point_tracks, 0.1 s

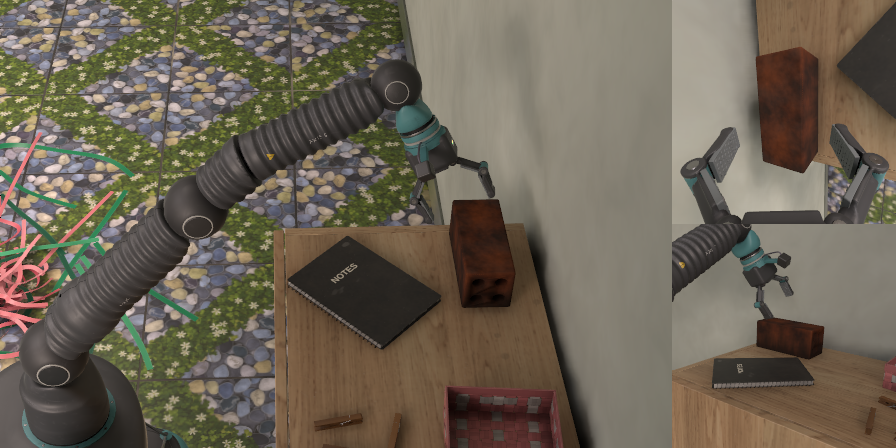R 202 -26 1806, 47 80 36, -88 38 30, 96. Camera 2148, 1 -74 -68
0: (427.7, 145.1, 1.762)
1: (493.6, 192.8, 1.789)
2: (428.2, 220.5, 1.823)

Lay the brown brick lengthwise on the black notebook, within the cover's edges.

0: (436.3, 157.2, 1.771)
1: (500.8, 205.6, 1.798)
2: (435.0, 232.0, 1.831)
